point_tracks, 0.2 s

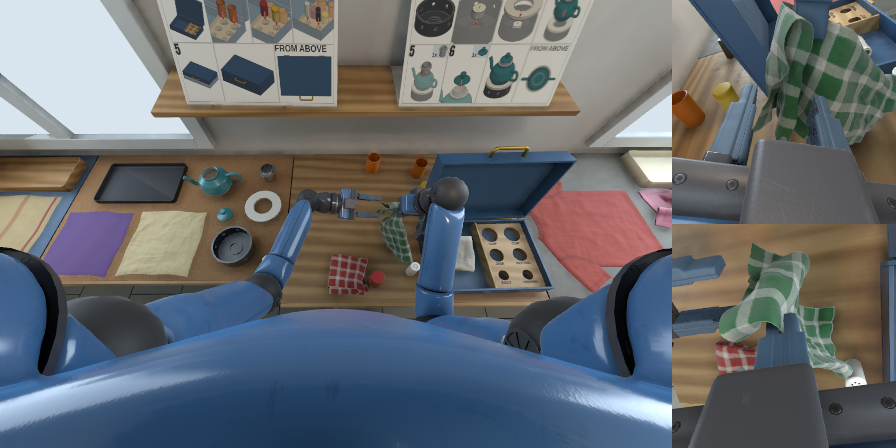R 203 -37 750, -20 13 97, 98 6 20, 2. L 132 -55 797, 99 8 15, -8 100 0, 45. Base. Head 0 63. Camera 858, 0 -45 -89
0: (422.1, 203.0, 0.633)
1: (397.4, 211.0, 0.748)
2: (404.0, 211.4, 0.752)
10: (339.3, 203.0, 0.779)
11: (374.4, 216.2, 0.797)
12: (376.0, 196.4, 0.797)
base: (0.000, 0.000, 0.000)
head: (0.002, 1.099)

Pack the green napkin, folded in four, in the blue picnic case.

0: (422.2, 203.0, 0.633)
1: (397.7, 211.0, 0.748)
2: (403.7, 211.4, 0.752)
10: (339.3, 202.9, 0.779)
11: (374.4, 216.1, 0.797)
12: (375.9, 196.4, 0.797)
